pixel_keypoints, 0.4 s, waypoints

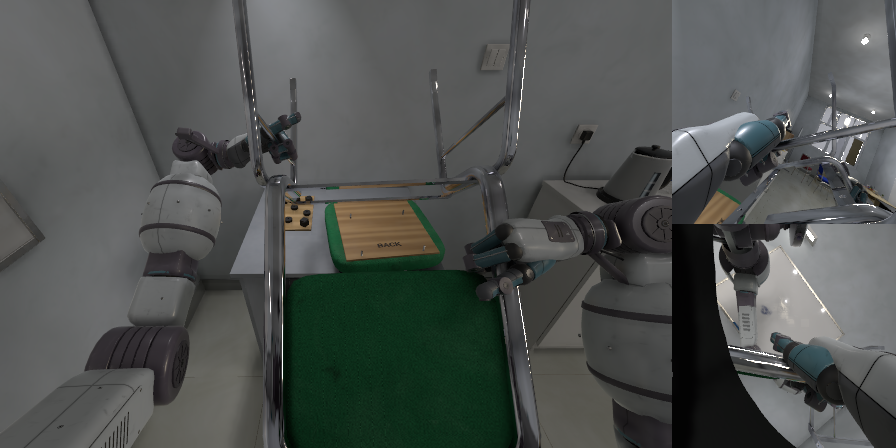R 209 78 473, -66 44 61, -75 -34 -56, 0, tips 85 117 98, 32 60 96, 7 51 70. L -83 -130 608, 77 57 -29, -63 73 -26, 0, tips 71 -123 96, 32 -57 70, 7 -56 69. Base. Head 0 35. Camera 1400, 0 -81 -58

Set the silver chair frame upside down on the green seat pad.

R704637576630633591625633590t498501501i500499492m500503496 L423392431463448472469437465t500500500i501497499m500497496 B500500500
